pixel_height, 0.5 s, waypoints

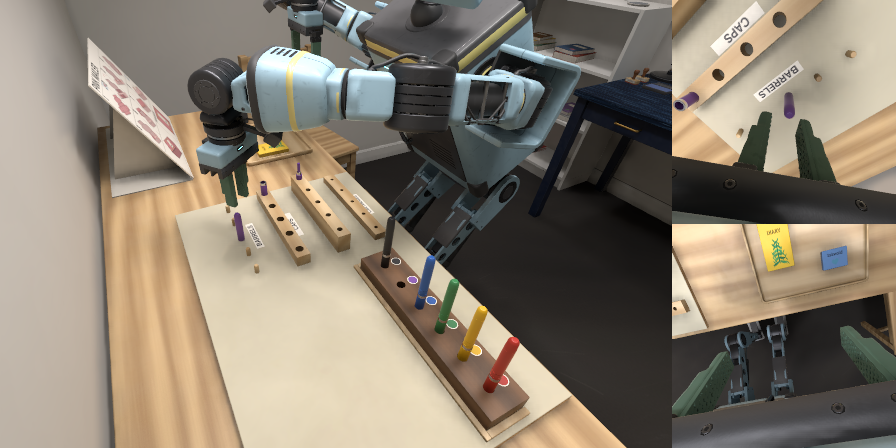R -73 290 1034, 0 100 0, -47 0 88, 110. L -180 414 593, 0 100 1, -40 1 -92, 26. Base. Camera 534, 1 63 78, 100 -2 0

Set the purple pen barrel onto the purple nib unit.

R305060245 L234202107500497500500 B500500500
